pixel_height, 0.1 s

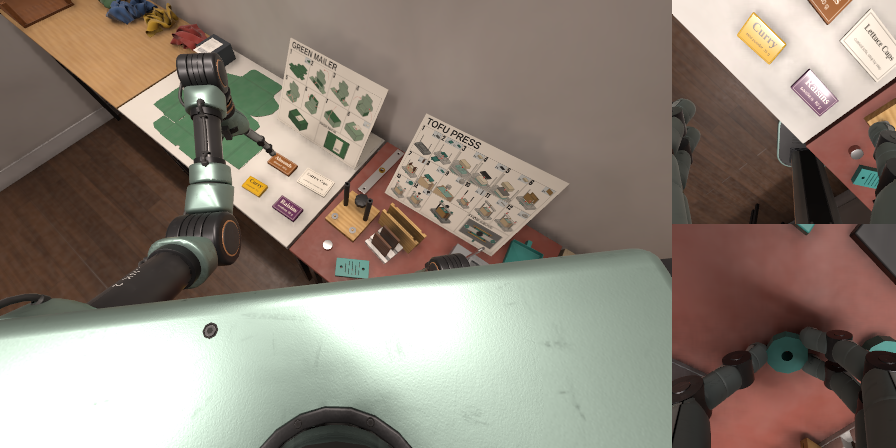R 257 815 137, -2 100 1, -100 -2 5, 23, tips 0 -20 145, 12 20 146, -12 20 147. L -253 567 453, 0 100 0, 99 0 11, 126, tips 0 75 145, 12 -74 147, -12 -74 147. Base. Camera 832, 0 92 39, 100 0 0

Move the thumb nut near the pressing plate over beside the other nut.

R416285018500500500504t500497500i500502500m500503500 L243153266500500500500 B500500500
